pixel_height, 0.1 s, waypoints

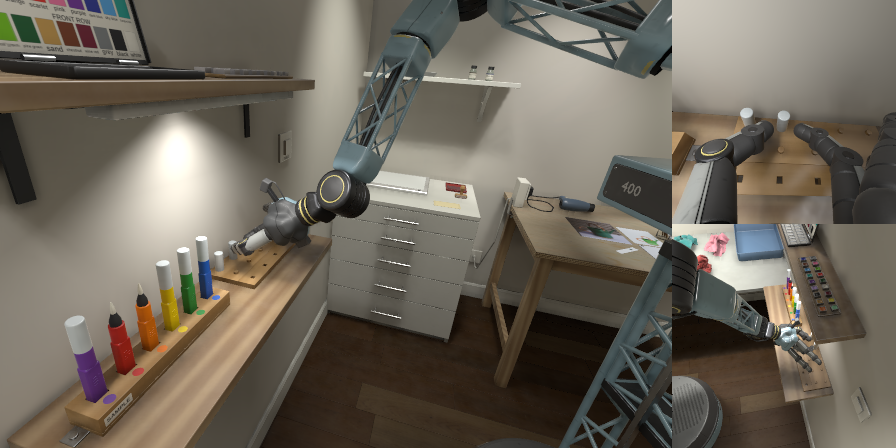R -185 377 715, -78 56 27, 29 -6 95, 26, tips 0 -26 176, 30 124 157, 0 24 178, -30 125 157. Base. Camera 443, 3 41 91, 100 -7 0

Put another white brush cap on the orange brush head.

R243241063500499501501t500500500i500500500m500500500r500499501 B500500500
